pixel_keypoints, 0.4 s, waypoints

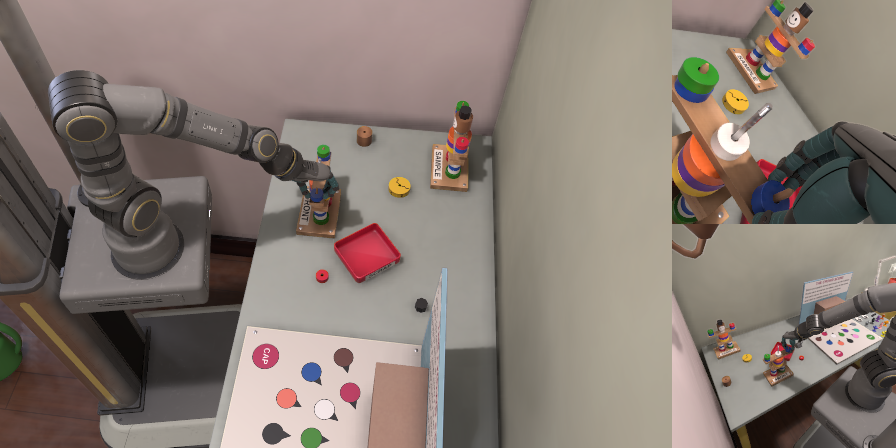R -40 -66 1311, 1 55 83, 99 -12 7, 23, tips 12 21 105, 18 56 106, 4 56 105. Base. Camera 1961, -1 -56 -83

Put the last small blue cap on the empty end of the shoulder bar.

R478398501468454501491451501t500497500i500504500m500503500 B500500500
